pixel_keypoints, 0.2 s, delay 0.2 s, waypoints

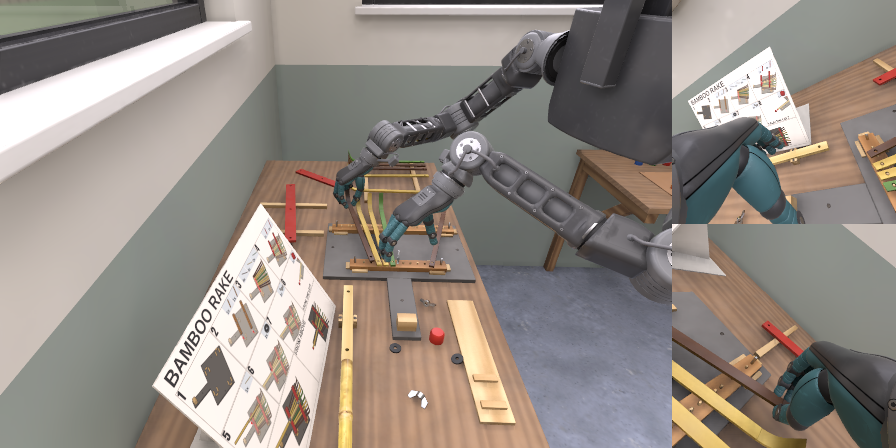R 41 -64 1214, -1 83 56, -98 10 -17, 8, tips 15 36 124, 23 59 125, 6 59 125, -10 43 55. L 152 44 843, 0 84 54, 95 -17 26, 96, tips 15 12 123, 21 -106 124, 4 -106 125, -13 -107 122. Base. Camera 650, 0 -84 -54

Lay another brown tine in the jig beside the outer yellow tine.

R514420508515473506509474508t501515495i499492497m501493497r500500500 L577453499 B500500500
